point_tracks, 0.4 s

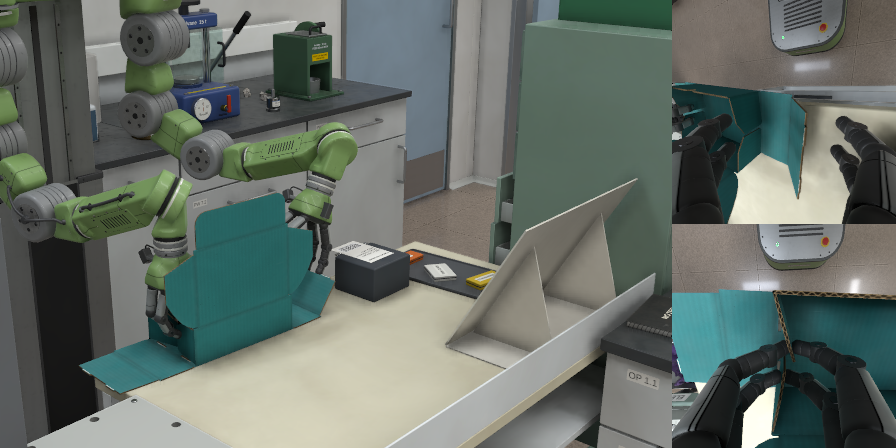R -291 191 1711, 0 94 33, 68 -24 70, 0, tips 19 1 142, 18 15 143, -18 4 142, -18 -10 142. L -88 75 1933, -35 94 -2, 63 25 73, 116, tips 19 66 147, 18 -66 146, -18 -66 147, -18 65 147. Base. Camera 1607, 0 -94 -33
0: (170.9, 266.5, 1.672)
1: (170.3, 329.8, 1.704)
2: (179.0, 326.3, 1.718)
3: (0.019, 0.001, 0.142)
4: (0.018, 0.015, 0.143)
5: (-0.018, 0.004, 0.142)
6: (-0.018, -0.010, 0.142)
10: (312.4, 204.5, 1.936)
11: (313.6, 266.5, 1.983)
12: (269.5, 251.9, 1.884)
13: (0.019, 0.066, 0.147)
14: (0.018, -0.066, 0.146)
15: (-0.018, -0.066, 0.147)
16: (-0.018, 0.065, 0.147)
base: (0.000, 0.000, 0.000)

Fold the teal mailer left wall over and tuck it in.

0: (170.9, 270.6, 1.678)
1: (169.8, 333.6, 1.710)
2: (178.5, 330.1, 1.724)
3: (0.019, 0.009, 0.137)
4: (0.018, 0.010, 0.142)
5: (-0.018, -0.008, 0.135)
6: (-0.018, 0.003, 0.137)
10: (312.5, 204.7, 1.936)
11: (313.6, 266.6, 1.983)
12: (269.7, 252.2, 1.884)
15: (-0.018, -0.065, 0.146)
16: (-0.018, 0.065, 0.146)
